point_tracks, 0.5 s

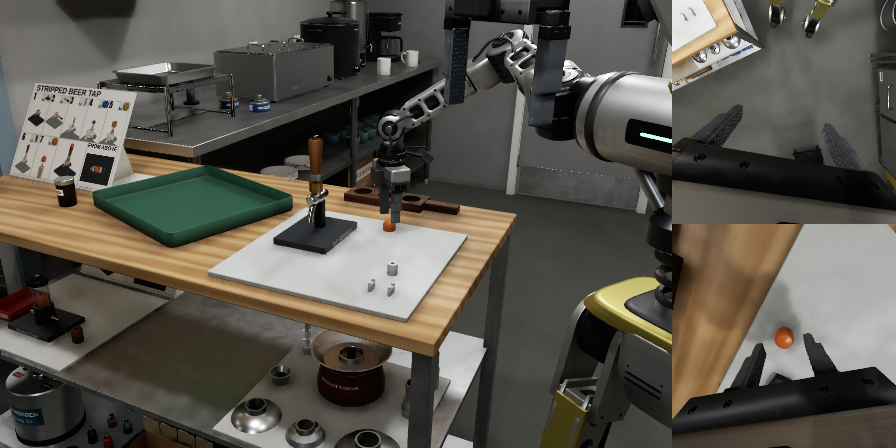R 126 -25 1421, 0 93 37, 32 35 -88, 54. L 152 -118 580, 0 93 37, 47 33 -82, 110. Base. Camera 1406, 0 -93 -37
0: (390.3, 162.8, 1.377)
1: (382.6, 207.1, 1.454)
2: (395.2, 217.5, 1.389)
10: (506.2, -36.1, 0.536)
11: (544.2, 112.1, 0.527)
12: (450.7, 90.1, 0.634)
base: (0.000, 0.000, 0.000)

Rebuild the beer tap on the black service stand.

0: (390.6, 174.1, 1.385)
1: (382.5, 217.5, 1.462)
2: (395.3, 228.4, 1.398)
10: (506.4, -36.1, 0.536)
11: (544.4, 112.1, 0.527)
12: (450.8, 90.1, 0.634)
